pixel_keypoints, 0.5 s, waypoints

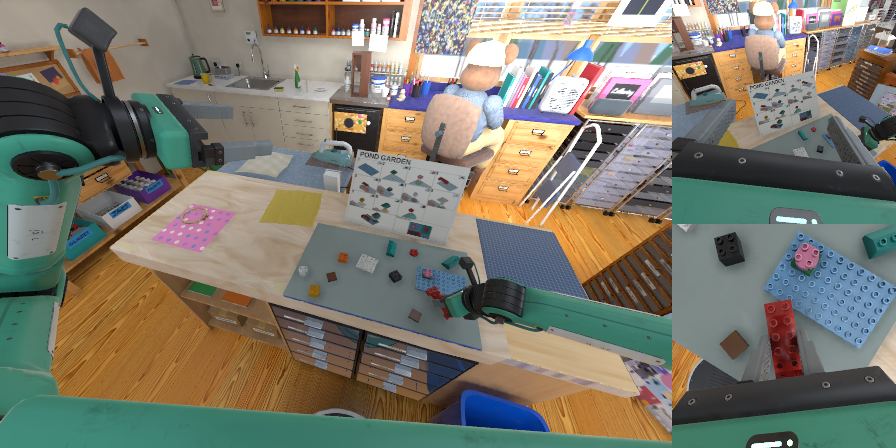R 315 227 674, -18 32 93, 92 -28 28, 30. L -145 -149 355, 69 -30 66, 66 63 -40, 110. Base. Camera 695, 0 -71 -70

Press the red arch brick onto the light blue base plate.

R635589546599604523605592531 L313359500 B500500500
